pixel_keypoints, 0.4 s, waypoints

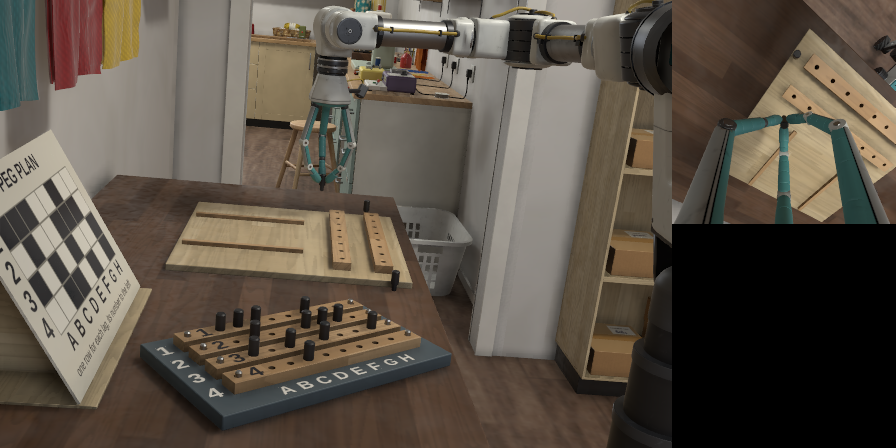R -26 -95 1635, -9 96 27, 14 28 -95, 8, tips 0 -10 199, 10 5 199, -10 5 200. Base. Camera 453, 9 -96 -27

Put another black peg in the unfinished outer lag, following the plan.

R492351422485445421488449425t500506498i491496497m509495496 B500500500
